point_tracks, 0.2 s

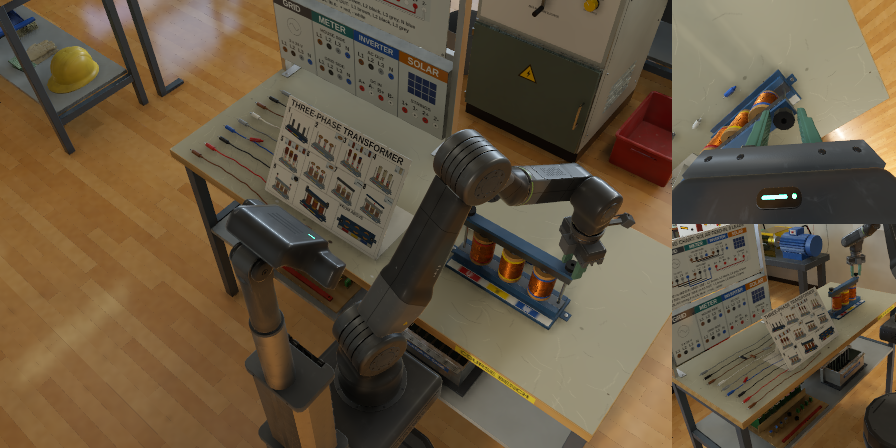R 540 96 1498, 5 63 77, 24 74 -62, 38. Base. Camera 1437, -5 -63 -77
0: (584.1, 232.5, 1.406)
1: (565.3, 255.4, 1.516)
2: (577.1, 275.1, 1.480)
base: (0.000, 0.000, 0.000)

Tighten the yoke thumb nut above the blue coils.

0: (583.9, 232.6, 1.407)
1: (568.9, 261.8, 1.506)
2: (573.0, 268.7, 1.493)
